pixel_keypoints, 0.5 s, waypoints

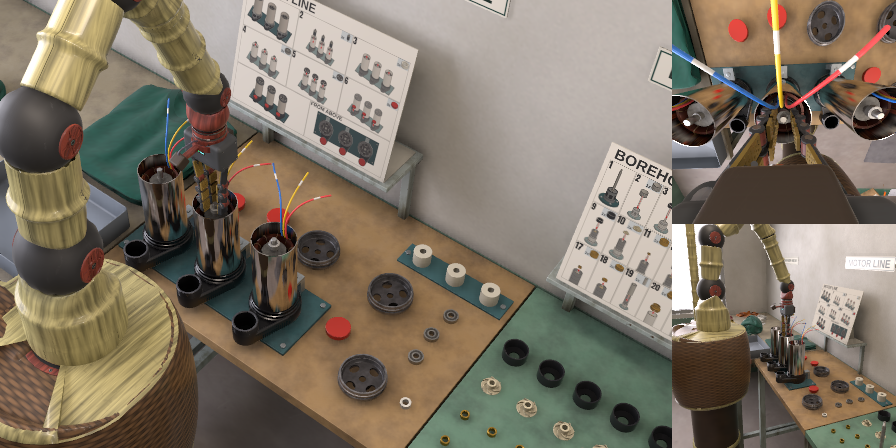R -235 -43 1882, -3 68 73, 80 46 -39, 20. Base. Camera 1594, 4 -68 -73

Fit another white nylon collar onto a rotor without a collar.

R376400501370459502389476500
